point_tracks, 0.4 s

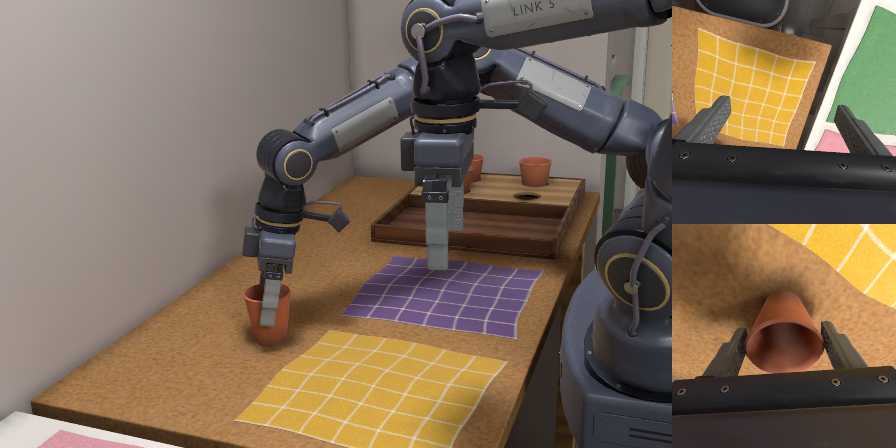R -101 119 1215, -15 95 29, 13 31 -94, 76. L 119 15 897, 5 95 32, -26 32 -91, 110. Base. Camera 550, -5 -95 -32
0: (276.2, 226.8, 1.180)
1: (264.0, 291.6, 1.260)
2: (267.2, 318.0, 1.170)
10: (444.4, 127.4, 0.859)
11: (435.9, 258.6, 0.838)
12: (453.3, 217.5, 0.956)
base: (0.000, 0.000, 0.000)

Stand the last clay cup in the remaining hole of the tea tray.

0: (276.6, 221.9, 1.178)
1: (264.6, 289.5, 1.250)
2: (267.1, 310.6, 1.177)
10: (444.2, 127.5, 0.858)
11: (435.8, 258.7, 0.838)
12: (453.1, 217.6, 0.956)
base: (0.000, 0.000, -0.001)
